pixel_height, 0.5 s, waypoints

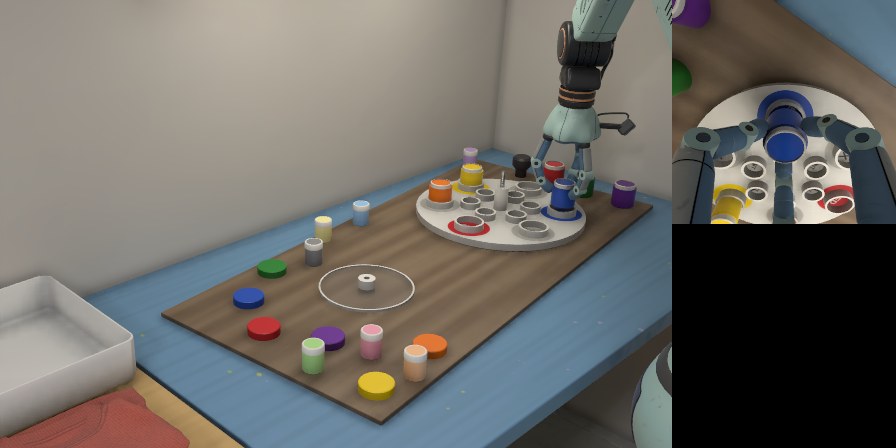R 410 554 1416, 0 100 1, -63 0 -78, 35, tips 0 -25 145, 23 13 146, -22 12 146. Base. Camera 628, 1 41 91, 100 -1 0

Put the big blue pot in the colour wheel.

R562193059499500500485t500516493i478489490m521488489 B500500500
